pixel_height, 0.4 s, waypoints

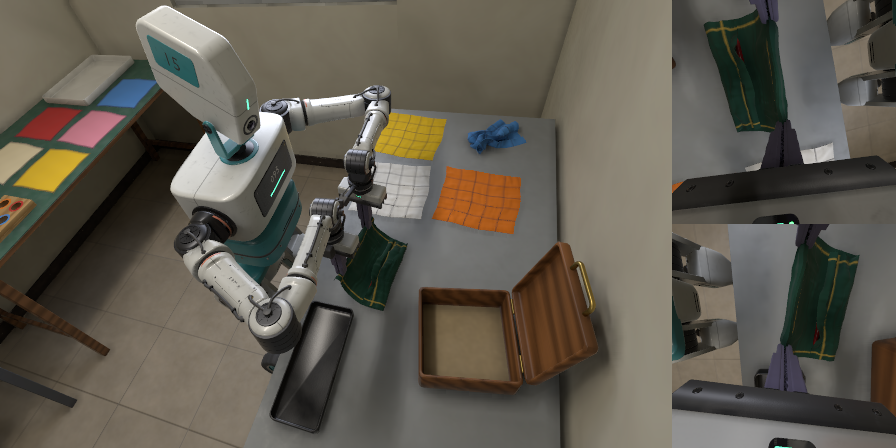R -127 961 605, 1 100 0, 90 -1 -43, 2. L -47 961 762, -1 100 0, -90 -1 43, 2. Base. Camera 1052, -11 77 62, 99 15 0

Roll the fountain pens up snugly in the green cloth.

R350268114500500500501 L376221114499500499501 B500500500
